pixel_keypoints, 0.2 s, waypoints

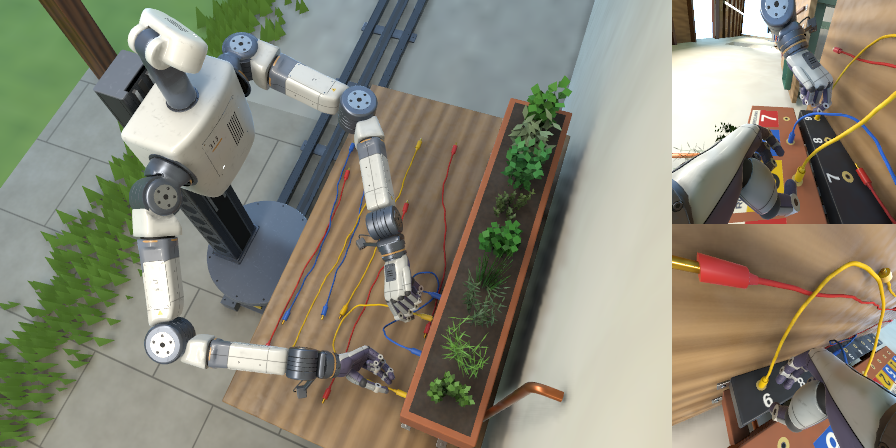R 122 390 1303, 87 47 -16, 36 -36 86, 26, tips 15 26 124, 24 67 125, 7 68 125, -10 40 66, -22 39 59. L 195 202 1281, 68 64 36, 41 -74 53, 22, tips 17 -22 112, 17 -75 115, 6 -43 82, -10 -41 65, -22 -39 59. Base. Camera 1422, -10 -42 -90

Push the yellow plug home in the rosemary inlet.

R506698500546746498551726503t500501500i500501500m500501500r500500500l500500500 L547579500586595515570653485t498532511i507469509m500438543r500501501l500500500 B500500500
